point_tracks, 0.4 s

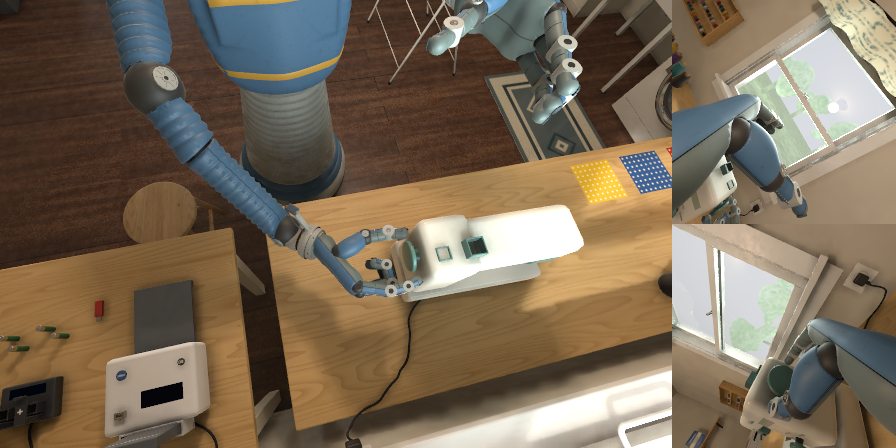R 160 78 743, 97 -22 -7, 19 92 -35, 57, tips 26 18 198, 26 132 200, 11 70 118, -19 65 105. L 234 -228 457, -42 82 -38, -90 -42 11, 154, tips 26 17 196, 37 -167 199, 7 -168 200, -22 -169 194. Camera 1722, 5 -35 -94
0: (353.6, 267.7, 0.751)
1: (399.9, 241.1, 0.756)
2: (408.6, 272.8, 0.729)
3: (0.026, 0.018, 0.198)
4: (0.026, 0.132, 0.200)
5: (0.011, 0.070, 0.118)
6: (-0.019, 0.065, 0.105)
10: (516.8, 15.2, 0.503)
11: (442.1, 42.0, 0.467)
12: (559.0, 85.8, 0.448)
13: (0.026, 0.017, 0.196)
14: (0.037, -0.167, 0.199)
15: (0.007, -0.168, 0.200)
16: (-0.022, -0.169, 0.194)

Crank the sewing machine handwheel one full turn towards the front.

0: (324.7, 265.0, 0.740)
1: (371.3, 235.5, 0.748)
2: (380.3, 272.9, 0.716)
3: (0.026, 0.010, 0.198)
4: (0.026, 0.140, 0.200)
5: (0.010, 0.070, 0.120)
6: (-0.019, 0.065, 0.106)
10: (516.8, 15.3, 0.503)
11: (442.1, 42.2, 0.467)
12: (559.1, 85.9, 0.447)
